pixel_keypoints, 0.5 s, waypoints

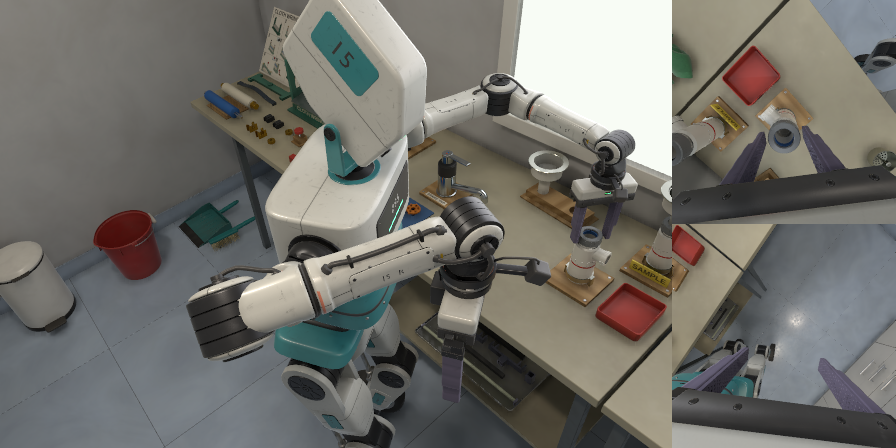R 189 196 803, 11 74 67, -36 66 -66, 128. L 627 26 1307, 12 74 67, -99 14 2, 67. Base. Camera 1133, -11 -74 -67

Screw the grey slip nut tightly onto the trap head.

R627617500 L762459500737518499766511501 B500500500
